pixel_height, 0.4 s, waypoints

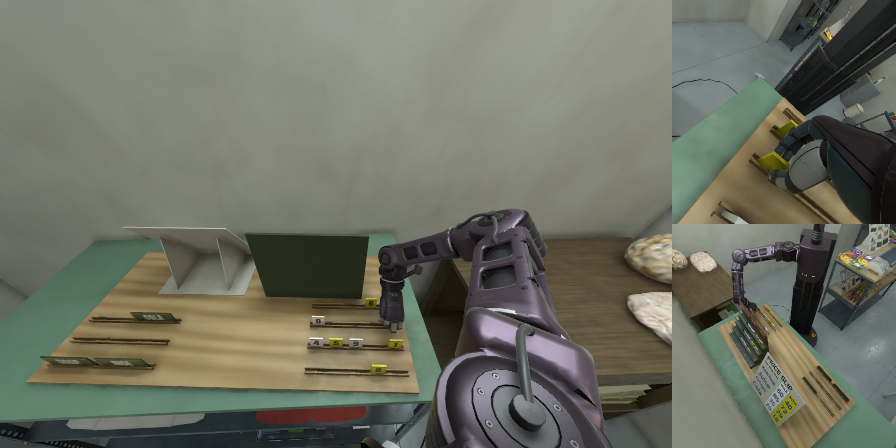R 162 628 334, 0 99 10, -2 10 -99, 18, tips 13 24 105, 20 55 105, 5 54 105, -8 34 55, -18 33 50. Base. Camera 682, 0 63 78, 100 0 0

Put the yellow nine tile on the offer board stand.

R391319054500500500489t500506500i500495500m500495500r500500499l500500500 B500500500
